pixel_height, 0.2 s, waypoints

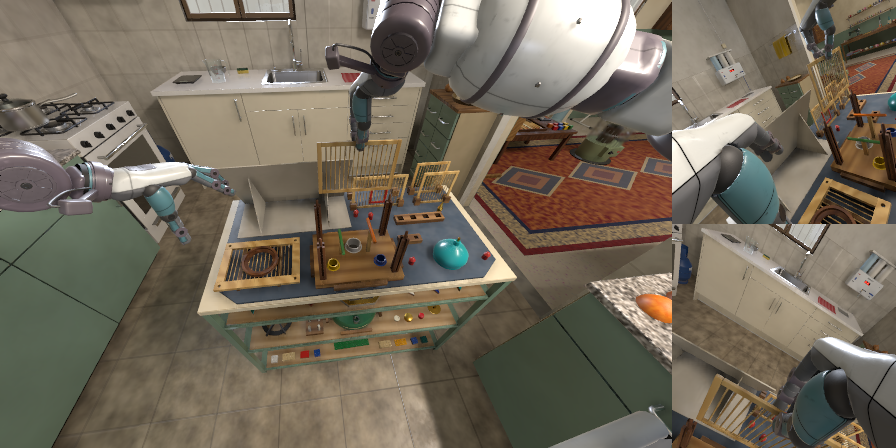R 57 246 522, -2 100 3, -9 -3 100, 1, tips 21 45 153, 30 66 155, 6 67 154. L -297 349 378, 26 95 14, -46 25 -85, 119, tips 21 14 152, 30 -130 154, 6 -130 154. Base. Head -14 46. Camera 628, 0 72 70, 100 0 0

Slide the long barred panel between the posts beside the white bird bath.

R358143373499500500499t501510497i500493498m500498499 L206211280 B500500500
